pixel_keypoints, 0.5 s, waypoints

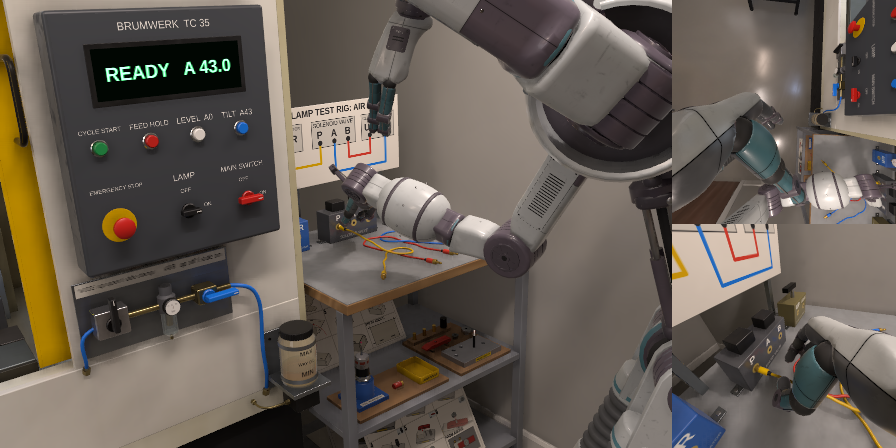R 51 -4 1934, -37 68 64, 69 -26 68, 16, tips 24 33 133, 26 84 135, 8 54 93. L 103 -241 1206, 10 43 90, 36 -86 37, 119, tips 21 14 152, 30 -130 154, 6 -130 154. Base. Camera 645, -5 -95 -29

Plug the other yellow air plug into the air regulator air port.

R546452487525504468525500469t500500500i500500500m500500501 L552244500565265500541352500t500500500i500500500m500500500 B500500500
